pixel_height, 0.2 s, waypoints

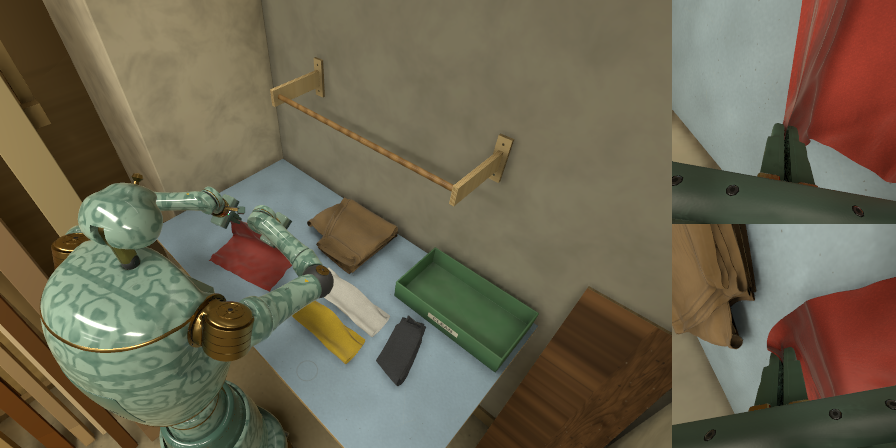R -204 1050 995, 24 86 44, -54 50 -68, 2. L -400 1051 1092, 21 87 45, -40 50 -77, 3. Base. Camera 1158, -2 70 71, 100 2 0

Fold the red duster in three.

R286236104501500499502 L239218099502500500497 B500500500
